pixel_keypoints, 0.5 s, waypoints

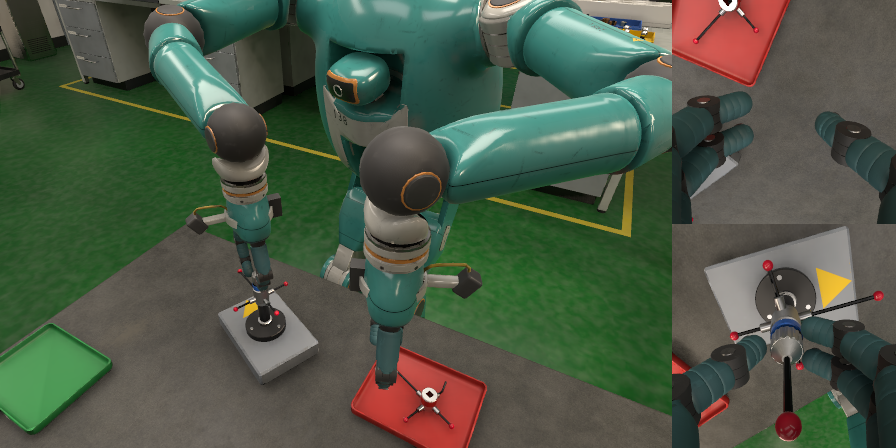R -120 78 674, 1 81 59, -40 -54 74, 22, tips 0 -20 145, 12 19 146, -12 19 147. L 56 147 492, 0 81 58, -13 58 -81, 39, tips 0 29 146, 12 -28 147, -12 -27 146. Base. Camera 613, -1 -81 -59

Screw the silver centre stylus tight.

R414477503435572524412572480t500502500i500500500m500501500 L556574500547729496549660504t500500500i500500500m500500500 B500500500
